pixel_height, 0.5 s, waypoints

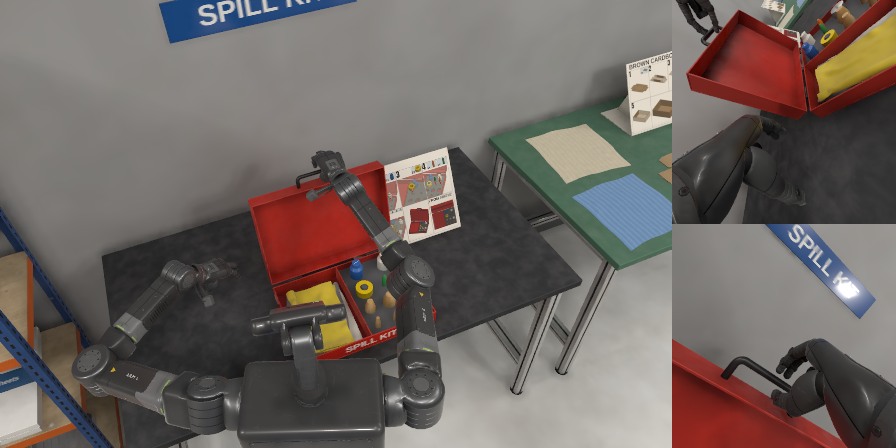R -106 1100 1313, -24 77 60, -29 -64 71, 24, tips 15 28 124, 24 66 125, 6 66 125, -9 41 66, -21 39 60. L -415 1315 1046, -10 96 24, -73 9 -68, 90, tips 15 6 125, 24 -99 126, 6 -99 126, -10 -40 66, -21 -39 60. Base. Camera 1484, -4 71 70, 100 5 0

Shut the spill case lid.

R318170377500500500501t500500500m500499500r500500500l500500500 L221284169500500500499t500500500i500500500m500500500r500500500l501500499 B500500500
